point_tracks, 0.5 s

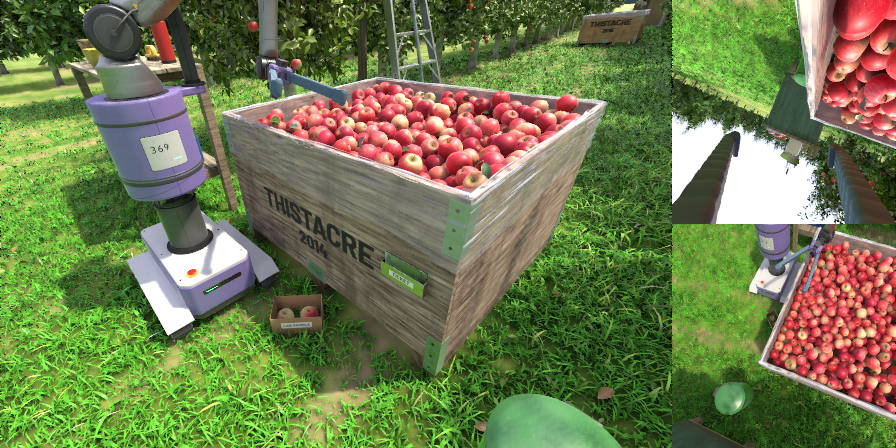R -71 -391 941, 47 53 -71, 86 -8 51, 190. Camera 1048, -5 -83 -55
0: (296.0, 83.5, 1.026)
1: (277.8, 87.1, 0.888)
2: (341.1, 96.6, 0.994)

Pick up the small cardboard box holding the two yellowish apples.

0: (287.9, 85.3, 0.995)
1: (259.5, 103.4, 0.887)
2: (330.5, 101.8, 0.948)
